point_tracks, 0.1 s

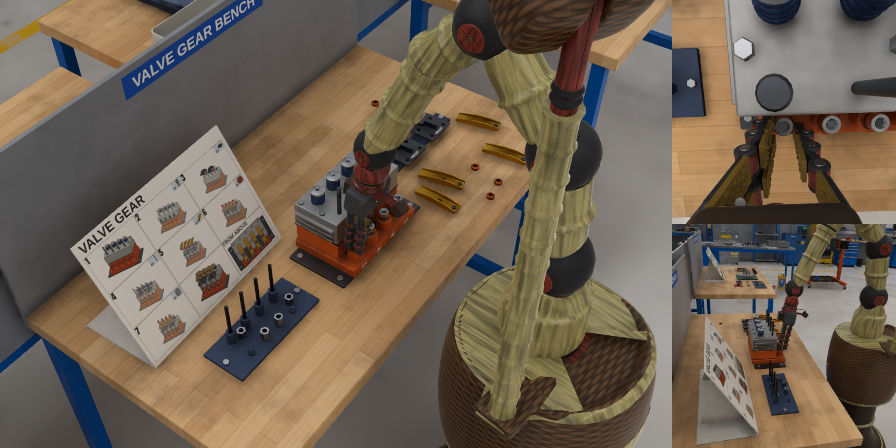R 48 32 1853, -9 62 78, 59 -59 55, 20. Base. Camera 1451, -2 -69 -72
0: (364.5, 201.5, 1.760)
1: (352.4, 243.9, 1.842)
2: (363.2, 232.5, 1.864)
base: (0.000, 0.000, 0.000)

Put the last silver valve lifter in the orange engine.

0: (364.3, 203.0, 1.763)
1: (353.5, 243.9, 1.847)
2: (362.0, 234.9, 1.865)
